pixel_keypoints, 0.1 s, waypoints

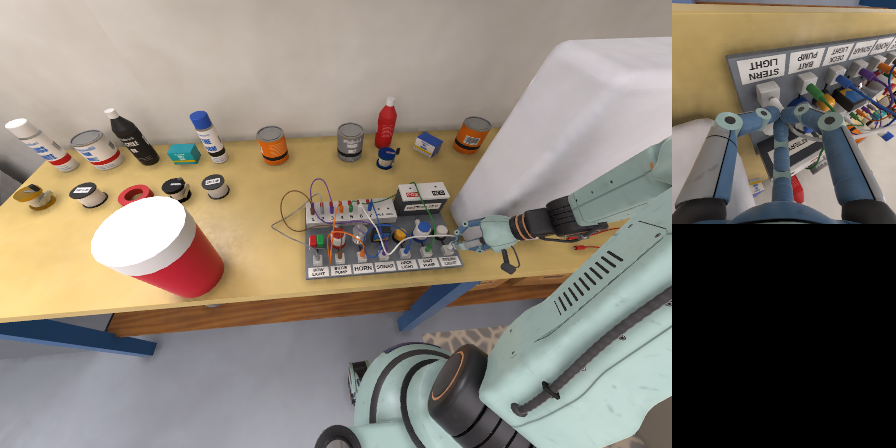R 350 52 652, -51 27 82, -75 -61 -26, 4, tips 0 -14 146, 8 0 142, -8 0 142. Base. Head -5 55. Camera 639, 0 -58 -82

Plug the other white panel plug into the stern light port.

R662511509619529506616524509t500498502i486497492m514497492 B500500500 E497499
